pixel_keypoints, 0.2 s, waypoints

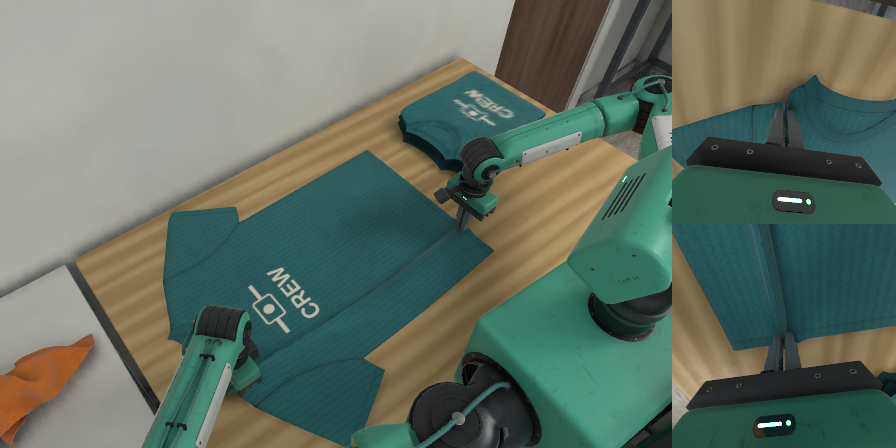R 302 -2 1248, -1 64 77, -63 -60 49, 4. L -182 301 994, -1 64 77, -63 -60 49, 4. Base. Camera 989, 0 -64 -77

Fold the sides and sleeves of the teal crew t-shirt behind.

R624402477617461479612455477 L374643470382687471388696474
